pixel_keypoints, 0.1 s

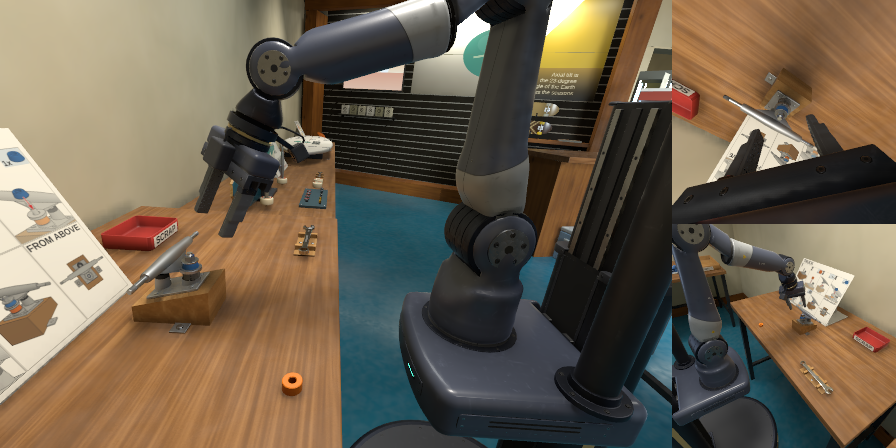R -180 -11 486, -45 85 25, 70 52 -49, 60. Base. Camera 323, 7 -94 -33

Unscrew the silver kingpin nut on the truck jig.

R402380498369482482384502523 B500500500
